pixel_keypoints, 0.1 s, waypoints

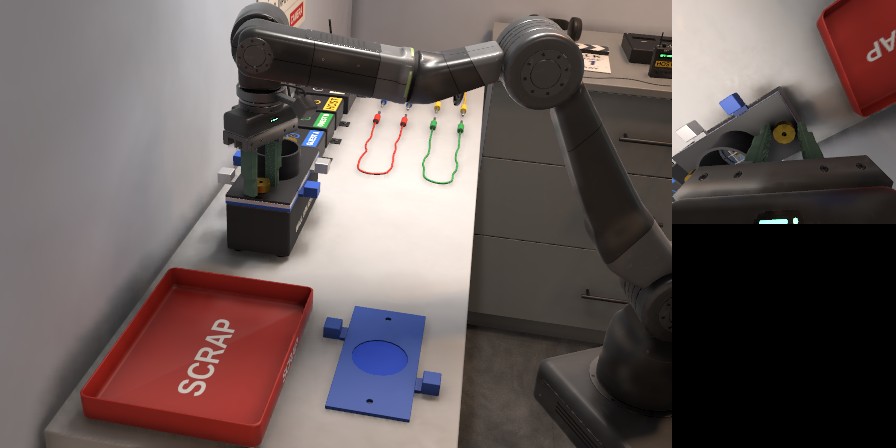R -112 -62 1168, -4 88 48, -60 36 -71, 37. Base. Camera 1483, 5 -87 -48

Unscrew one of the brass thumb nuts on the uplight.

R425325500445433493406442507 B500500500
